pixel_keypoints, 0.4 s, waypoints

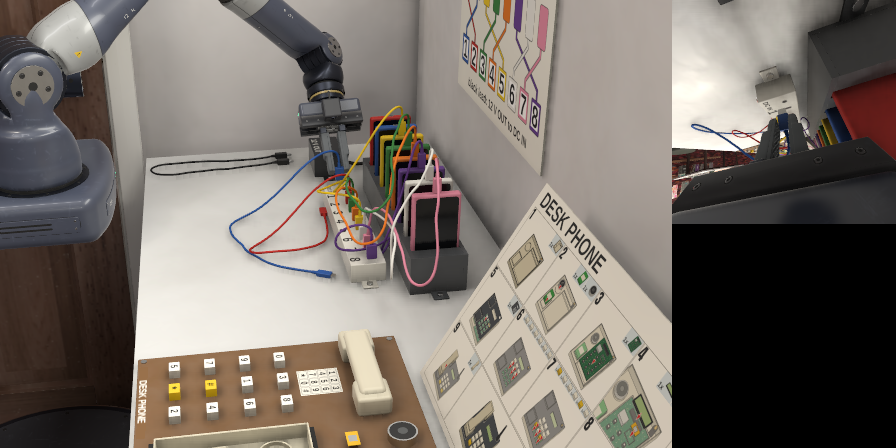R 4 -103 1702, 16 94 -30, 98 -12 14, 15. Base. Camera 1535, -1 -90 -44

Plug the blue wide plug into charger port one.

R494326498499418499510416497 B500500500
